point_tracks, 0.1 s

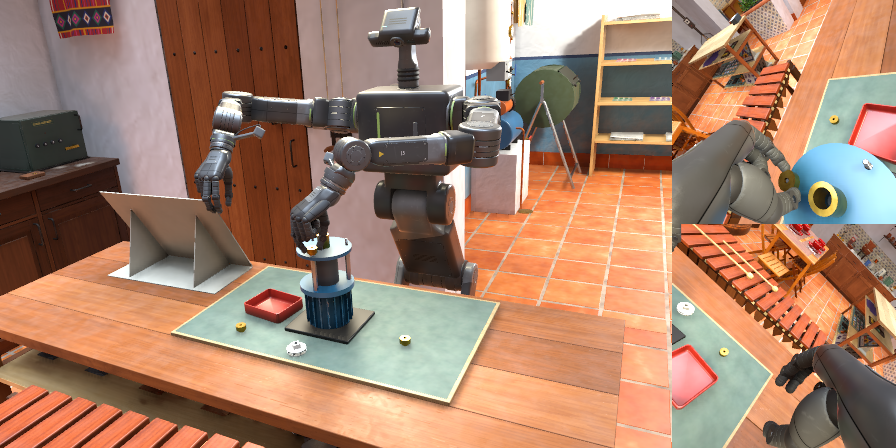R -291 -49 1415, 8 94 33, -33 33 -88, 41, tips 15 19 124, 24 75 126, 6 74 125, -10 40 66, -22 39 59. L -54 49 1220, 8 94 33, 94 -18 29, 9, tips 15 -29 124, 15 -64 125, 7 -43 66, -10 -40 58, -21 -40 53. Base. Camera 1519, -7 -94 -33
0: (214.4, 158.0, 1.375)
1: (227.3, 200.4, 1.442)
2: (215.0, 207.6, 1.388)
3: (0.015, 0.019, 0.124)
4: (0.024, 0.075, 0.126)
5: (0.006, 0.074, 0.125)
6: (-0.010, 0.040, 0.066)
7: (-0.022, 0.039, 0.059)
10: (305.1, 193.1, 1.180)
11: (316.7, 243.9, 1.224)
12: (304.0, 246.4, 1.215)
13: (0.015, -0.029, 0.124)
14: (0.015, -0.064, 0.125)
15: (0.007, -0.043, 0.066)
16: (-0.010, -0.040, 0.058)
17: (-0.021, -0.040, 0.053)
base: (0.000, 0.000, 0.000)

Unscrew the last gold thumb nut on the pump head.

0: (214.1, 158.4, 1.375)
1: (227.0, 200.7, 1.442)
2: (214.7, 208.0, 1.388)
4: (0.024, 0.074, 0.126)
7: (-0.021, 0.039, 0.059)
10: (304.9, 193.3, 1.180)
11: (313.6, 243.9, 1.226)
12: (306.7, 246.7, 1.213)
13: (0.016, -0.040, 0.121)
14: (0.017, -0.054, 0.123)
15: (0.007, -0.044, 0.064)
16: (-0.010, -0.041, 0.056)
17: (-0.021, -0.041, 0.052)
